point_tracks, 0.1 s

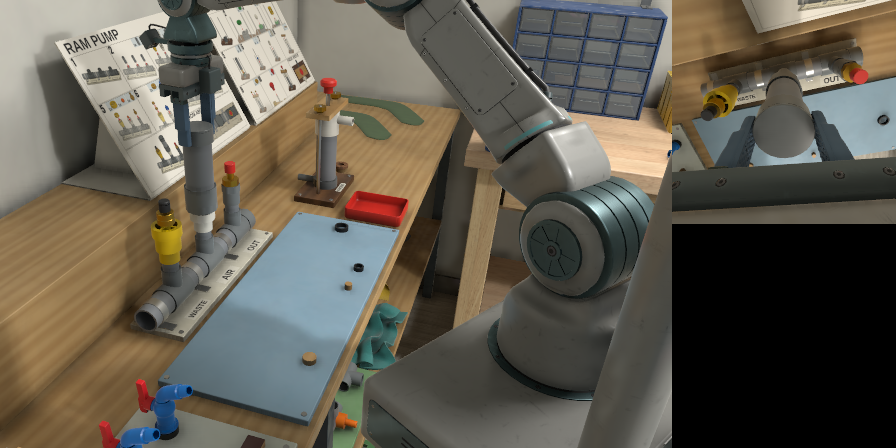R -234 -153 1032, -4 88 48, 43 -42 80, 55. Base. Camera 1433, 4 -88 -48
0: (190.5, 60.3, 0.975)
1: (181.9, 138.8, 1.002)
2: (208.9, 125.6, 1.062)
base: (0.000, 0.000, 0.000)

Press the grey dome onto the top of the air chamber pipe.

0: (191.1, 69.8, 0.982)
1: (184.4, 146.5, 1.014)
2: (207.7, 134.7, 1.066)
